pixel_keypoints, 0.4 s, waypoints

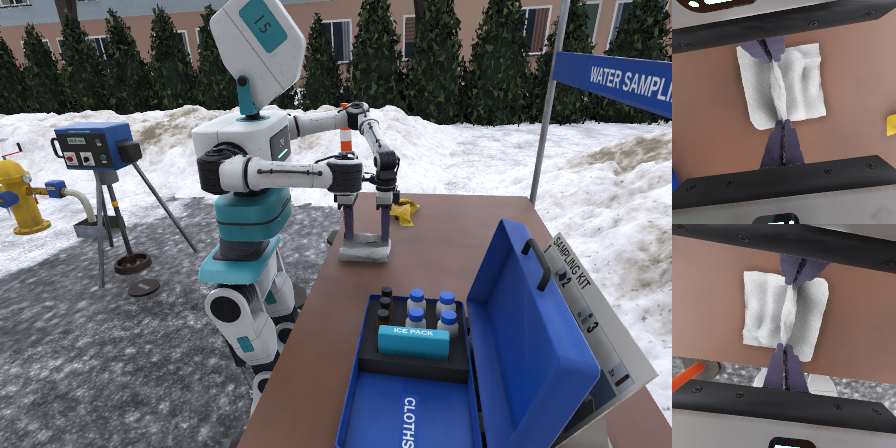R 47 37 1347, 5 91 41, -21 41 -89, 5. L 166 39 1322, 5 91 42, 21 -42 89, 4. Base. Camera 667, -5 -91 -42

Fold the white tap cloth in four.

R513473530514518525514521532 L549473531549518533549524527 B500500500
